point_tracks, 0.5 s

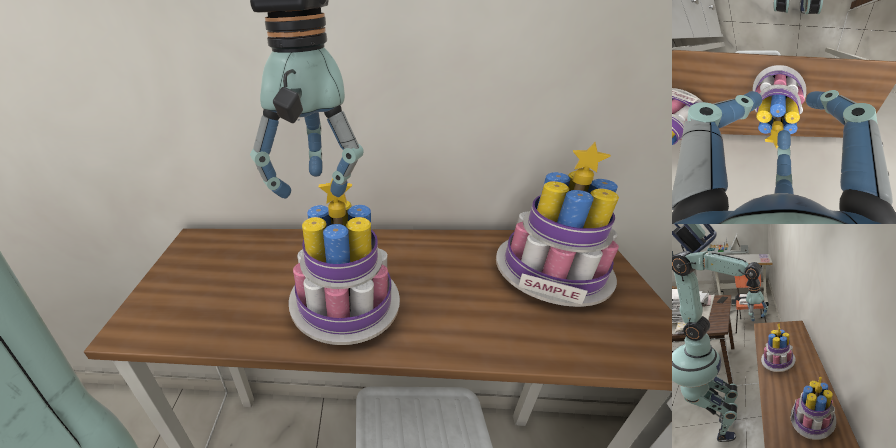R -30 -57 450, 6 83 55, -83 -26 49, 58, tips 0 -37 147, 32 19 147, -32 19 147. Base. Camera 559, -7 -83 -55
0: (300.4, 76.4, 0.385)
1: (337.2, 184.3, 0.432)
2: (287.2, 171.9, 0.469)
3: (0.000, -0.037, 0.147)
4: (0.032, 0.019, 0.147)
5: (-0.032, 0.019, 0.147)
base: (0.000, 0.000, 0.000)

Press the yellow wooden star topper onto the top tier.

done
